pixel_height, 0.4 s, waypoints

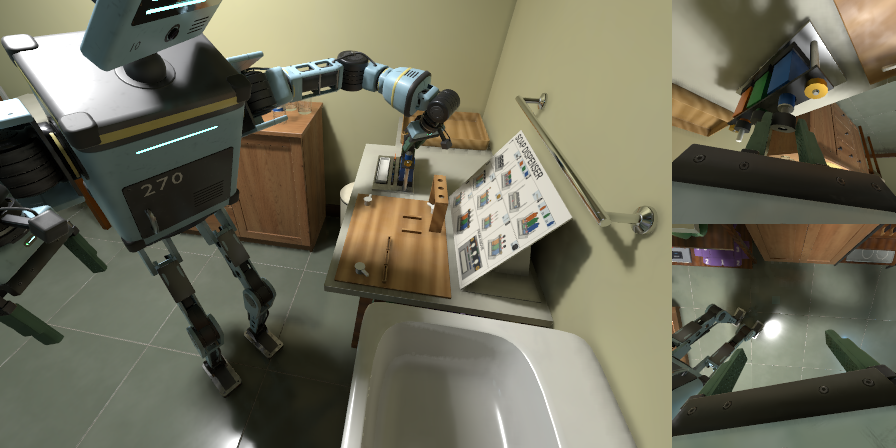R -374 360 275, 16 99 2, 8 1 -100, 110. L 254 494 1001, -22 83 51, -92 0 -39, 33. Base. Camera 657, -1 64 77, 100 1 0

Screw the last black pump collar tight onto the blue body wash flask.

R074296296 L411147155500500500497 B500500500
